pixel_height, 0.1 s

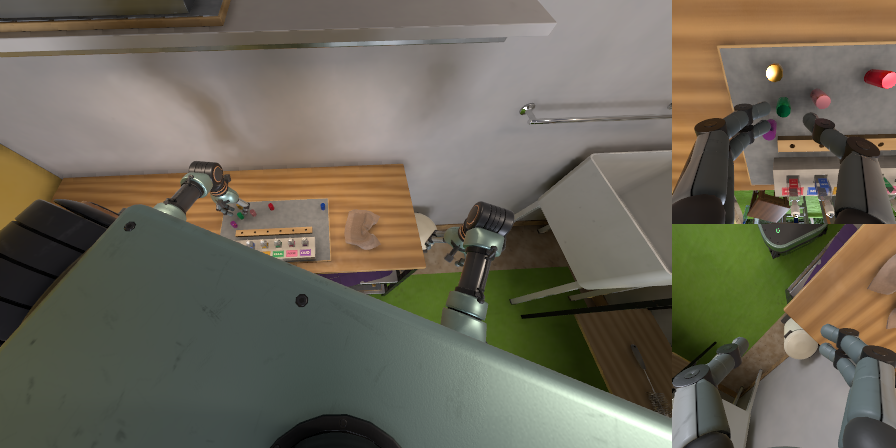R 342 702 234, 0 100 0, -76 0 65, 80, tips 0 -49 146, 12 48 146, -12 48 146. L -385 798 437, 0 100 0, 100 0 -2, 35, tips 0 30 145, 12 -22 146, -12 -23 146. Base. Head 22 64. Camera 865, 0 90 43, 100 0 0

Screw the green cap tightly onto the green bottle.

R444252163500500500501t500500500i500500500m500500500 L236210066500500500496t500495499i500502500m500502500 B500500500 E500500
